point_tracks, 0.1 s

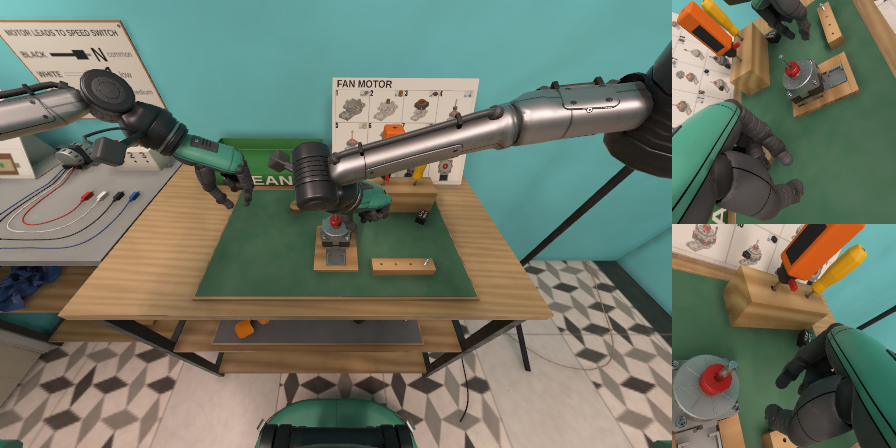R 48 -2 466, 9 64 77, 65 -62 44, 8, tips 15 31 124, 15 63 126, 6 43 73, -10 41 65, -22 40 58. L -199 -45 451, 0 68 74, -97 19 -17, 7, tips 15 -31 125, 16 -62 126, 7 -44 74, -10 -40 66, -22 -39 60. Base. Head 0 39. Camera 455, 0 -68 -74
0: (357.4, 175.9, 0.374)
1: (354.1, 226.1, 0.460)
2: (362.1, 217.8, 0.472)
3: (0.015, 0.031, 0.124)
4: (0.015, 0.063, 0.126)
5: (0.006, 0.043, 0.073)
6: (-0.010, 0.041, 0.065)
7: (-0.022, 0.040, 0.058)
10: (211.9, 145.0, 0.362)
11: (229.3, 201.7, 0.449)
12: (243.1, 199.4, 0.453)
13: (0.015, -0.031, 0.125)
14: (0.016, -0.062, 0.126)
15: (0.007, -0.044, 0.074)
16: (-0.010, -0.040, 0.066)
17: (-0.022, -0.039, 0.060)
base: (0.000, 0.000, 0.000)
head: (0.002, 0.682)

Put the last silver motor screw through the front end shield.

0: (380.0, 182.4, 0.368)
1: (372.2, 232.0, 0.454)
2: (377.8, 222.7, 0.468)
3: (0.014, 0.031, 0.124)
7: (-0.021, 0.040, 0.059)
10: (212.4, 145.0, 0.362)
11: (229.5, 201.8, 0.448)
12: (243.4, 199.4, 0.453)
13: (0.015, -0.031, 0.124)
17: (-0.021, -0.039, 0.060)
